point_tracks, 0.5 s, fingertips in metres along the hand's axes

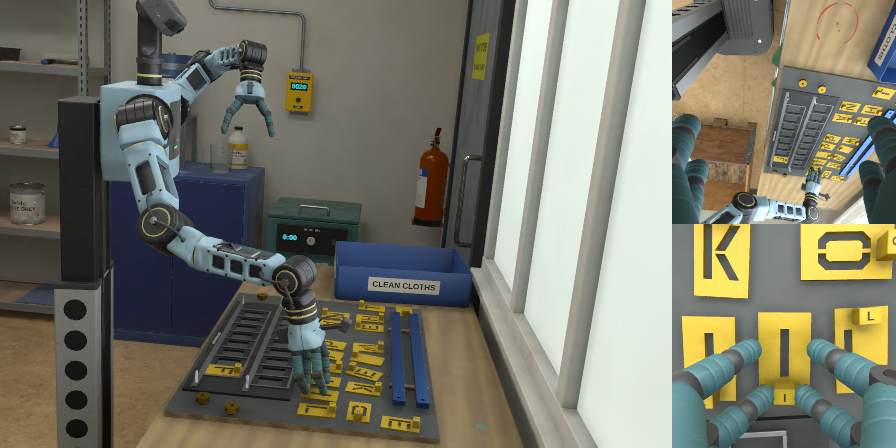R -40 311 1337, 17 96 20, -12 22 -97, 31, tips 19 -23 132, 19 24 131, -19 15 129, -19 -14 129. L -246 -265 1922, -4 99 -11, 99 5 12, 112, tips 19 66 131, 19 -66 131, -19 -66 131, -19 66 131. Base. Camera 652, 7 -97 -23
0: (303.2, 324.9, 1.313)
1: (316.3, 376.9, 1.362)
2: (312.4, 388.5, 1.313)
3 thumb: (0.019, -0.023, 0.132)
4 index: (0.019, 0.024, 0.131)
5 middle: (-0.019, 0.015, 0.129)
6 ring: (-0.019, -0.014, 0.129)
10: (249.3, 86.8, 1.936)
11: (270.6, 130.0, 1.930)
12: (223.3, 126.8, 1.915)
13 thumb: (0.019, 0.066, 0.131)
14 index: (0.019, -0.066, 0.131)
15 middle: (-0.019, -0.066, 0.131)
16 ring: (-0.019, 0.066, 0.131)
base: (0.000, 0.000, 0.000)

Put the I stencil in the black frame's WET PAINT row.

0: (302.9, 310.3, 1.308)
1: (314.3, 361.9, 1.361)
2: (314.0, 373.2, 1.312)
5 middle: (-0.019, 0.002, 0.124)
6 ring: (-0.019, -0.001, 0.124)
10: (249.4, 86.8, 1.936)
11: (270.6, 130.0, 1.930)
12: (223.3, 126.8, 1.915)
